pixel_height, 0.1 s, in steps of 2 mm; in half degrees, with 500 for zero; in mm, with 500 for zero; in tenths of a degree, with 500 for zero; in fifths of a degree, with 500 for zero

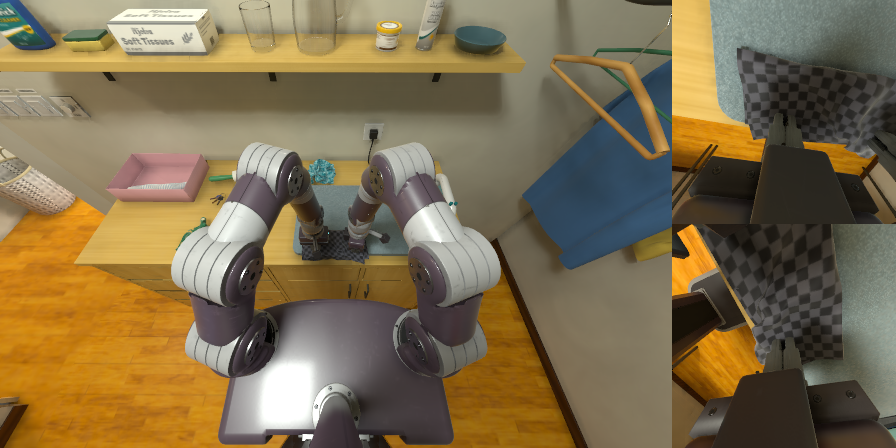R 73 748 373, 0 100 1, 17 -1 99, 6. L -73 749 372, 0 100 1, 100 0 0, 5. Base. Head 0 57. Camera 1676, 0 84 54, 100 0 0

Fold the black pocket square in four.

R355247464500500500502 L315247463500500500502 B500500500
